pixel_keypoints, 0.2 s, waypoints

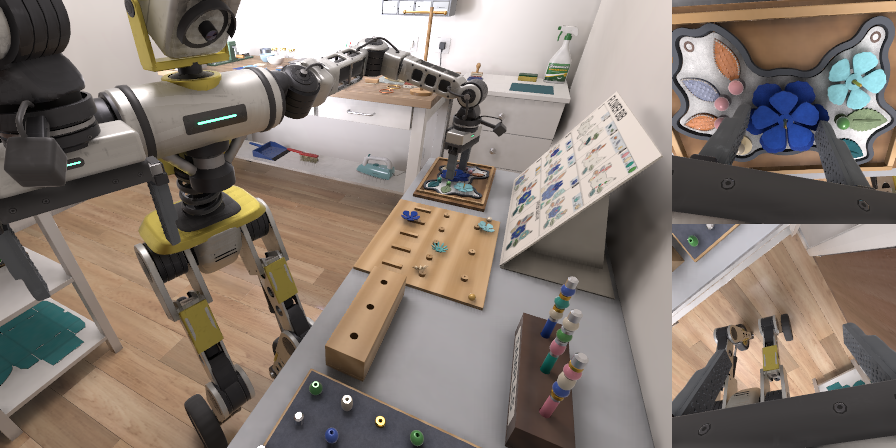R -226 32 349, 0 83 55, -73 38 -57, 110. L 339 -151 980, 0 83 55, -68 41 -61, 64. Base. Camera 457, 0 -83 -56

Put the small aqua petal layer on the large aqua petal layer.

L630346484613416488627405481
